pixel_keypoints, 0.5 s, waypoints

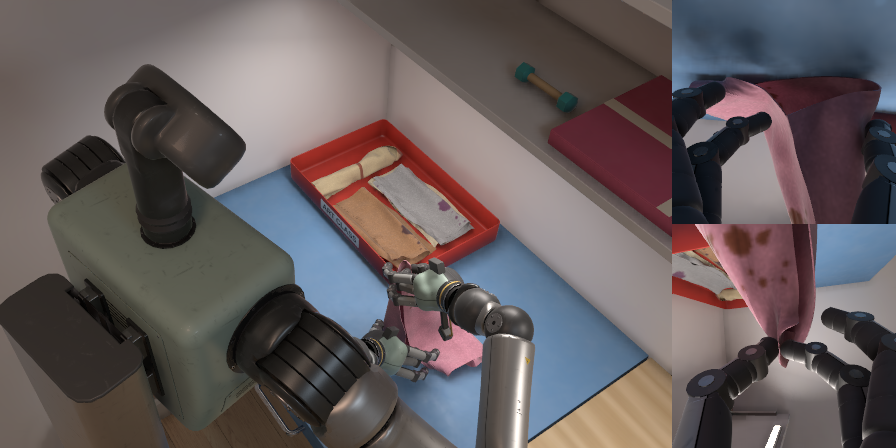R 141 91 1467, -39 -22 89, -90 31 -31, 0, tips 0 -13 146, 23 38 147, 0 5 142, -23 38 147. L 143 247 1557, 52 5 85, -72 -51 47, 79, tips 0 78 144, 23 -54 147, 0 -18 146, -23 -54 147. Base. Camera 1349, 1 -69 -73

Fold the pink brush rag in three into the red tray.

R605597500t500504499i500500500m500493496r500500500 L539679507548650507584692507t500501500i500500500m500500500r500501499 B500500500
